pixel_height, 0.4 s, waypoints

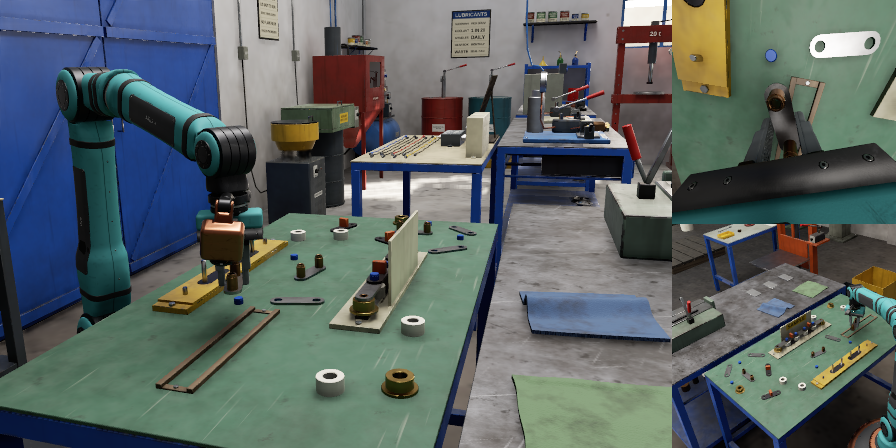R -188 349 1043, 0 100 0, 100 0 10, 31. Base. Camera 429, 0 24 97, 100 2 0

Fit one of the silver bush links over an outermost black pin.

R192250093500546501492 B500500500
